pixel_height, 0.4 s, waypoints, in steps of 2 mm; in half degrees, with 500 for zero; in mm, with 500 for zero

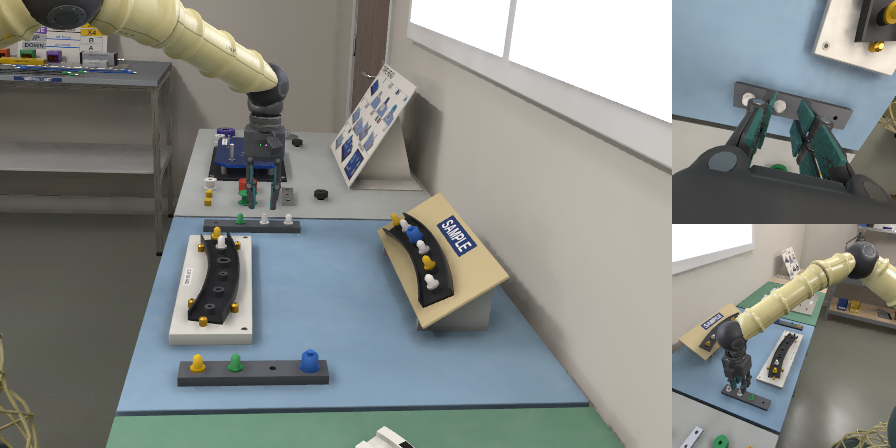R -124 458 1371, -1 100 -1, -100 -1 -7, 30. Camera 1391, 2 35 94, 100 -6 0

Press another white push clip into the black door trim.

R264211449500500499500
